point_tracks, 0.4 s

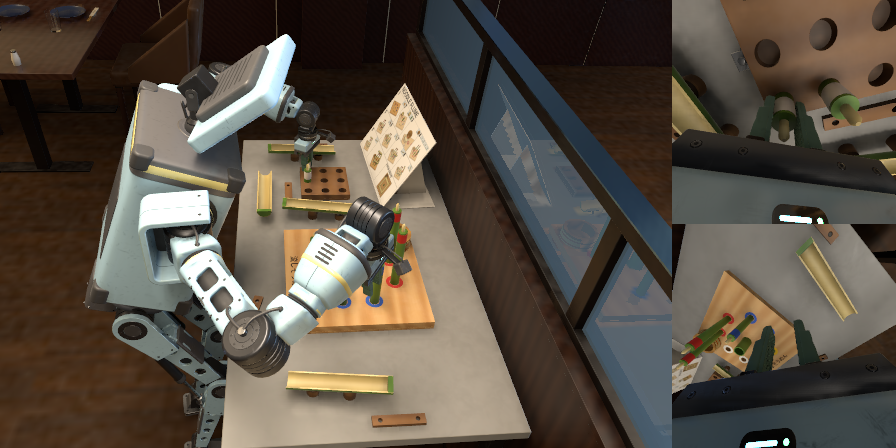R 78 131 1211, 7 67 74, -53 65 -54, 26. L -106 -211 2029, -5 77 64, -42 57 -71, 25. Base. Camera 1193, 5 -77 -64
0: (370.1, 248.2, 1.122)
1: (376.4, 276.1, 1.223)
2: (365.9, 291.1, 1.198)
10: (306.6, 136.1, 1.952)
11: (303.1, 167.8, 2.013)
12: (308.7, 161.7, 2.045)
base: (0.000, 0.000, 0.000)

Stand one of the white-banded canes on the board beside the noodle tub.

0: (370.2, 248.2, 1.122)
1: (376.5, 276.0, 1.223)
2: (365.9, 291.1, 1.198)
10: (307.2, 126.3, 1.926)
11: (305.2, 157.0, 1.995)
12: (307.7, 154.3, 2.010)
